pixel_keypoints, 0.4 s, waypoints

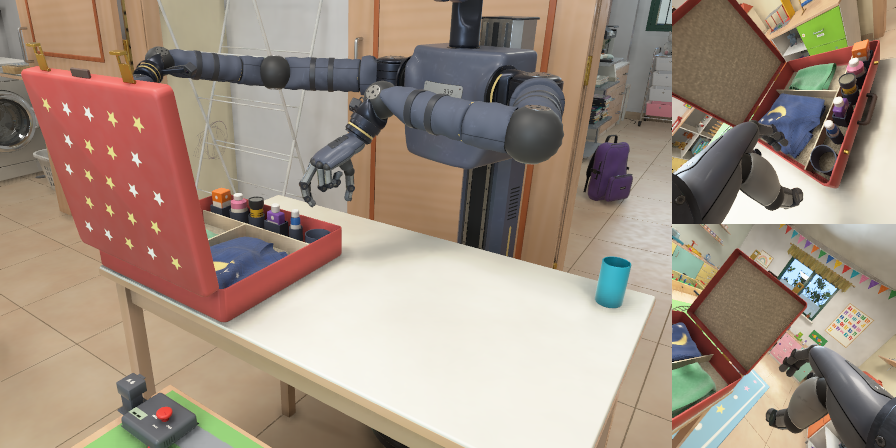R -481 -234 1270, -12 99 -11, -22 -13 -97, 57, tips 15 11 125, 23 82 125, 7 83 125, -10 41 66, -21 39 59. L -13 -56 1132, 0 93 38, 95 -12 29, 64, tips 15 -7 125, 24 -86 125, 7 -86 126, -10 -40 66, -21 -39 60. Base. Camera 533, 0 -92 -38

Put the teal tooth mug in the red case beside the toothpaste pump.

R302275500304357502283339497t500500500i500500500r500500500l500500500 L555389420575476424531483422t500500500i500500500m500500500r500500500l500500500 B500500500
